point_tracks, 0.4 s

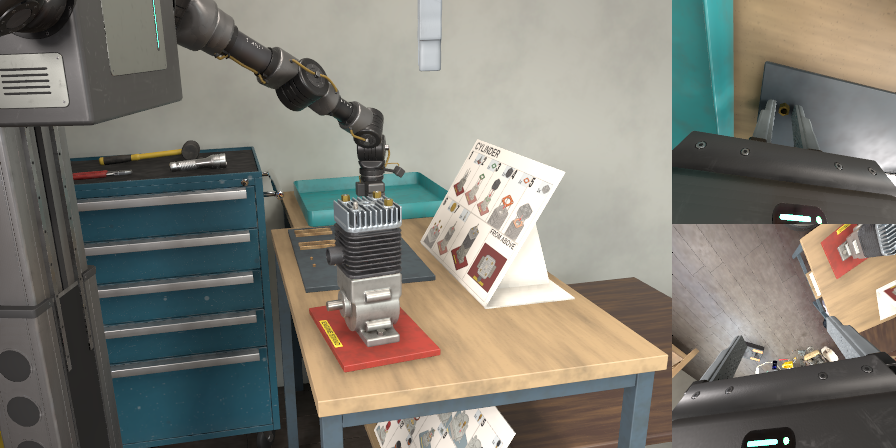R 99 -179 656, 4 96 29, 12 -29 95, 110. L 104 -9 1728, 4 96 29, 16 28 -95, 23. Base. Camera 518, -4 -96 -29
0: (428.2, -67.0, 0.621)
1: (429.2, 57.7, 0.594)
2: (425.9, 54.0, 0.717)
10: (371.2, 178.2, 1.693)
11: (373.6, 222.0, 1.708)
12: (370.3, 217.7, 1.749)
base: (0.000, 0.000, 0.000)

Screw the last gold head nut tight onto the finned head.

0: (428.2, -66.9, 0.621)
1: (429.3, 57.8, 0.594)
2: (426.0, 54.0, 0.717)
10: (371.2, 178.4, 1.693)
11: (373.5, 221.9, 1.710)
12: (370.6, 218.1, 1.746)
